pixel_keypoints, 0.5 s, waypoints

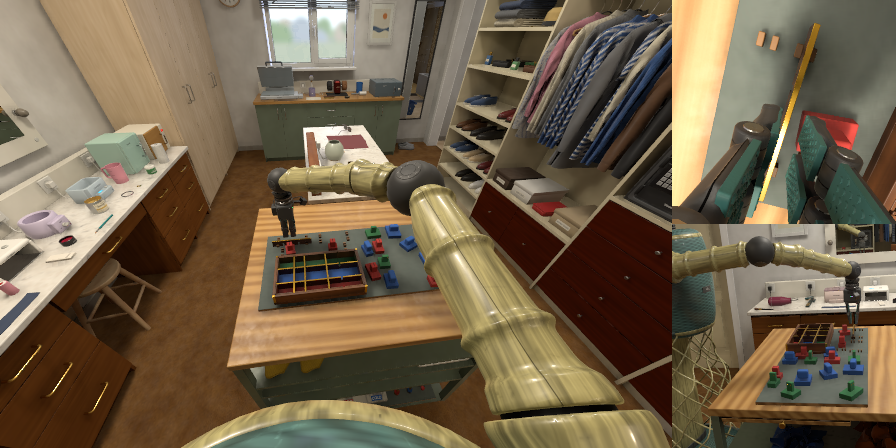R -190 28 956, 1 77 64, 13 63 -77, 17. Base. Camera 719, 0 -77 -63

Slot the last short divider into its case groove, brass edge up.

R449486528454514530454525521 B500500500
